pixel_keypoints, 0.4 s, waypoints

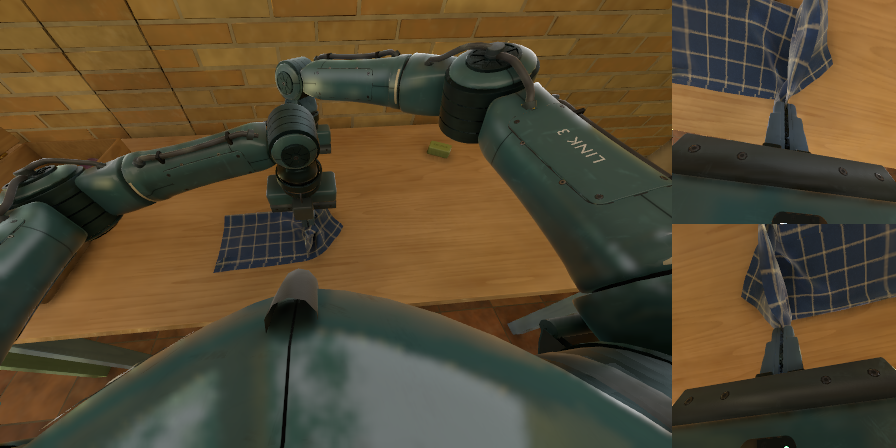R -66 -110 548, 2 73 69, -100 8 -6, 2. L -58 -8 466, -2 49 87, 100 -7 6, 2. Base. Head -8 52. Camera 493, 0 -62 -79

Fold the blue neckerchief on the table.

R491359496496433495490434496 L490440493495495494488496496 B509516531
